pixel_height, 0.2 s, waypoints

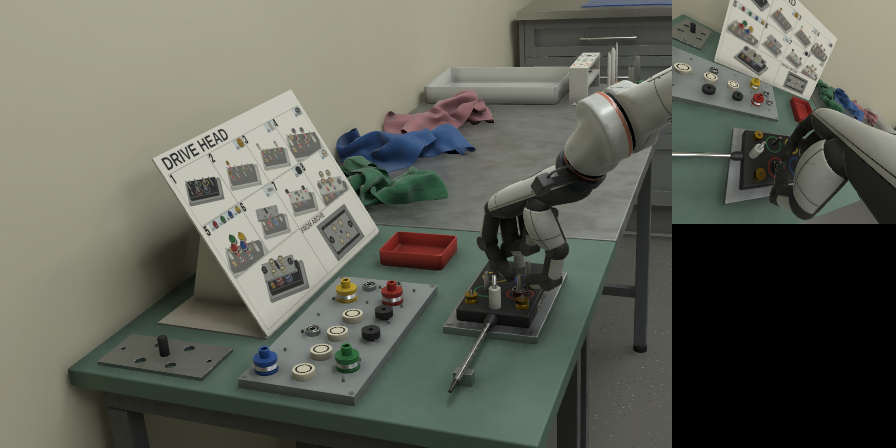R 214 553 1173, -2 100 2, -58 -3 81, 10, tips 24 44 155, 26 87 157, 9 63 90, -14 60 81, -31 59 73. Base. Camera 599, -3 35 94, 100 9 0

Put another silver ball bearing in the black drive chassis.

R512267069500500500505t500497500i499506500m500498511r500498510l500499506 B500500500
